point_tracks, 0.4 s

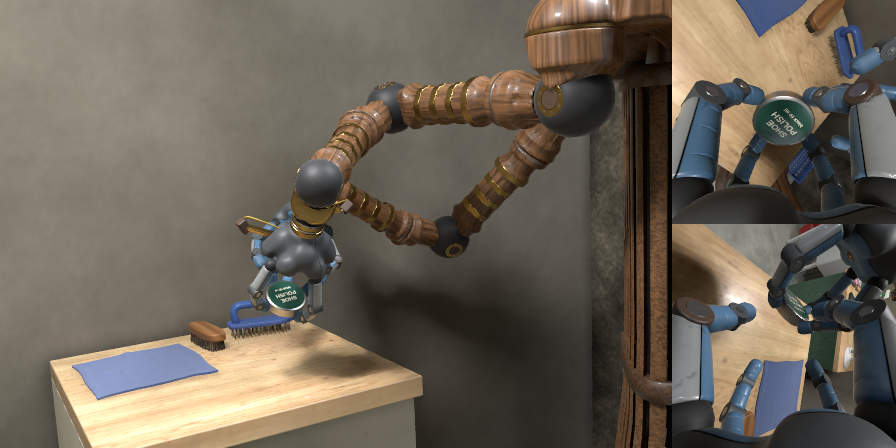R -91 93 1467, -16 69 -71, -96 -28 -5, 99, tips 0 -60 179, 60 0 179, 0 59 179, -60 0 179. L -96 139 1381, -24 73 64, -57 -64 52, 73, tips 0 46 178, 47 0 178, 0 -47 178, -46 0 178. Camera 476, -6 -99 -13
0: (301.3, 227.7, 1.551)
1: (318.2, 276.9, 1.470)
2: (261.4, 260.6, 1.463)
3: (0.000, -0.060, 0.179)
4: (0.060, 0.000, 0.179)
5: (0.000, 0.059, 0.179)
6: (-0.060, 0.000, 0.179)
10: (298.0, 251.3, 1.305)
11: (272.0, 279.4, 1.405)
12: (298.1, 313.0, 1.357)
13: (0.000, 0.046, 0.178)
14: (0.047, 0.000, 0.178)
15: (0.000, -0.047, 0.178)
16: (-0.046, 0.000, 0.178)

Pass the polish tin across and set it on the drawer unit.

0: (301.1, 231.2, 1.546)
1: (318.0, 280.2, 1.463)
2: (260.9, 263.7, 1.457)
5: (0.000, 0.060, 0.179)
10: (296.2, 251.4, 1.304)
11: (272.0, 281.7, 1.401)
12: (293.9, 310.1, 1.361)
13: (0.000, 0.033, 0.174)
14: (0.027, 0.000, 0.171)
15: (0.000, -0.027, 0.171)
16: (-0.027, 0.000, 0.171)
